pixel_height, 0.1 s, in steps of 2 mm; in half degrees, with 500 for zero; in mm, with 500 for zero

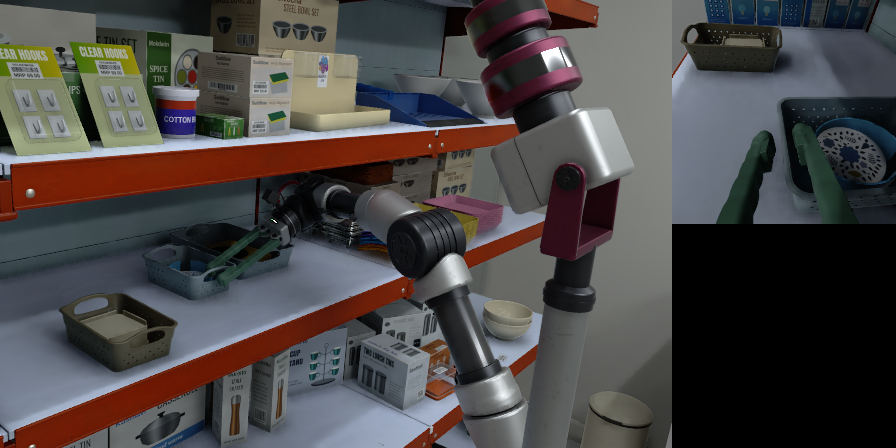R -188 423 1157, -65 47 -59, -74 -26 61, 18. Camera 1691, 2 26 97, 100 -8 0

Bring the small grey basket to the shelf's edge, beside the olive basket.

R218274632501500499500
